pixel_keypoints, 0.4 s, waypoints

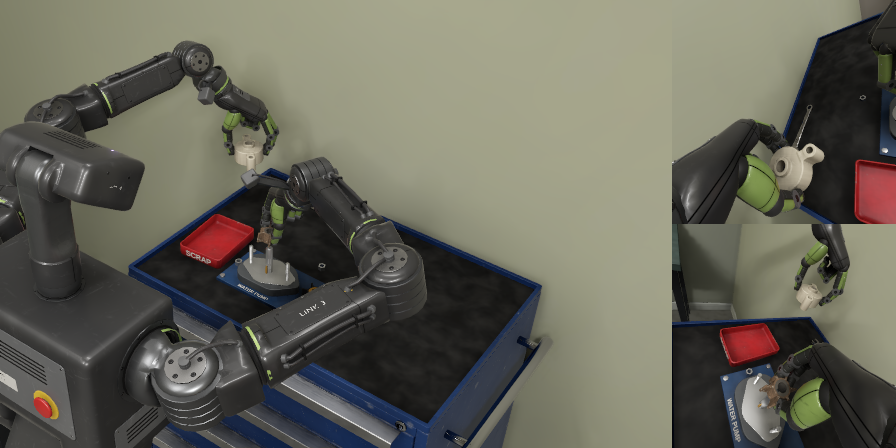R -120 19 1709, -25 81 54, -17 -58 79, 17, tips 12 33 123, 26 66 127, 6 64 123, -10 43 56, -22 42 51. L -179 -155 1858, -5 81 59, -98 6 -17, 54, tips 16 -13 124, 23 -81 125, 6 -82 125, -10 -43 56, -22 -42 51. Base. Camera 2111, 6 -80 -59

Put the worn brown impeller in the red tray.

R450433500437517503435507496t512539478i493466484m500493498r500499500l501499500 L412308500398387501427384500t501478496i499512498m500510498r500500500l501501501 B500500500
